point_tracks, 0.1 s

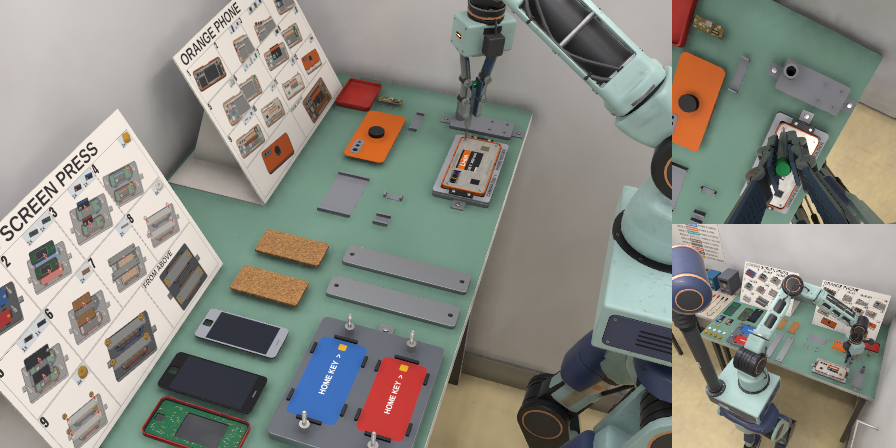R 252 -221 1567, -4 77 64, 94 -19 29, 11. Base. Camera 933, 2 -76 -64
0: (479.4, 47.0, 1.490)
1: (462.5, 106.1, 1.562)
2: (477.3, 103.6, 1.571)
base: (0.000, 0.000, 0.000)

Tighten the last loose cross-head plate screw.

0: (479.3, 48.0, 1.491)
1: (465.2, 106.6, 1.565)
2: (474.8, 105.0, 1.571)
